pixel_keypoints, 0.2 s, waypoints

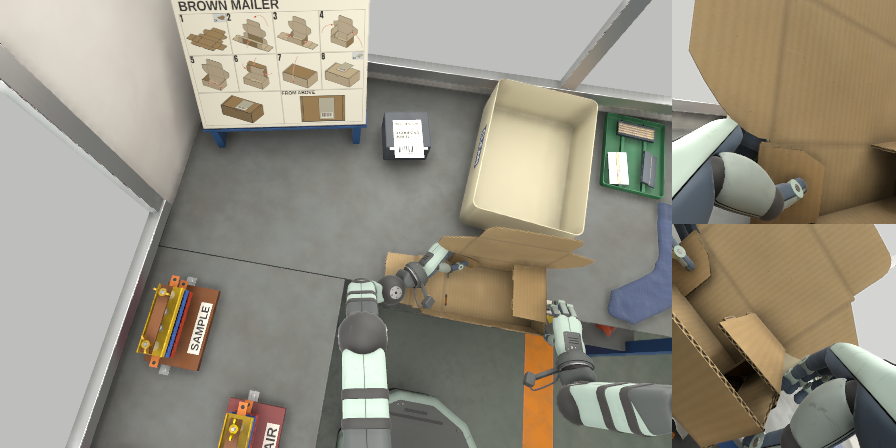R 480 215 913, 12 -9 99, 9 -99 -10, 48, tips 13 6 104, 13 63 105, 3 68 105, -11 67 102. L 316 88 987, 94 14 31, -18 98 11, 2, tips 13 -33 102, 17 -50 106, 3 -45 103, -11 -43 101. Base. Camera 1827, 0 -33 -94

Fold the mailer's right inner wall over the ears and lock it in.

R729663502704647500704628506t503534493i504486497m500490498r500499500 L588545503629560502630550503t501488495i500513495m500503500r500500500 B500500500
